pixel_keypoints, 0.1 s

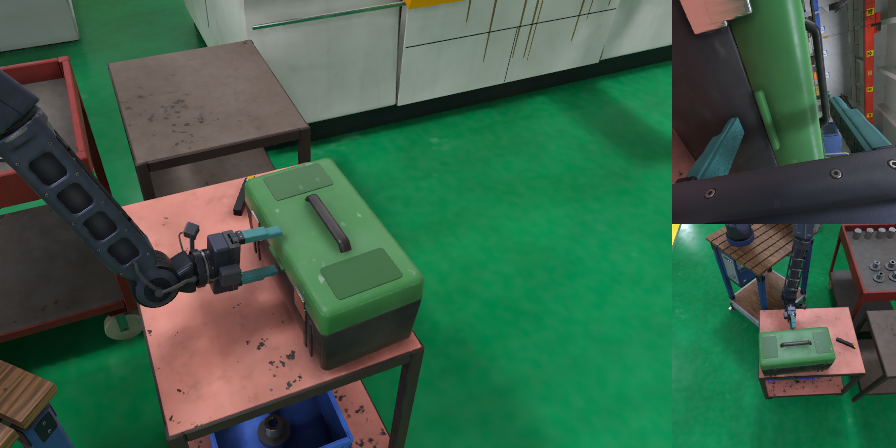R -120 53 1121, 89 -19 43, 14 -76 -63, 90. Camera 1579, 2 -73 -69

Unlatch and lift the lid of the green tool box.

R377554496436566497440501496
